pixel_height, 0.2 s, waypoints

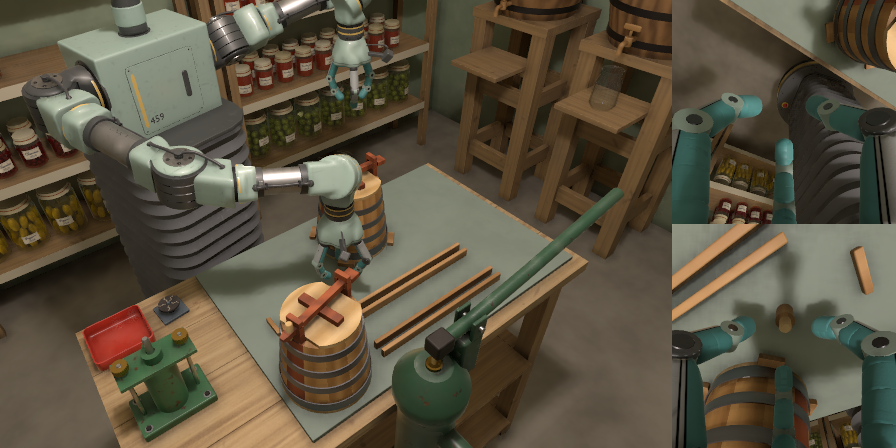R -20 771 764, -1 100 0, -91 -1 41, 55, tips 0 -36 147, 31 18 147, -31 17 147. L 18 564 1144, 0 100 0, 10 0 -99, 44, tips 0 30 147, 26 -15 147, -26 -15 146. Base. Camera 856, -3 65 76, 100 4 0

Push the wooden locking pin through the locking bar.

R341267080500500499498t500501500i499500500m501500500 L351096292499499500499t500500500i500500500m500500500 B500500500
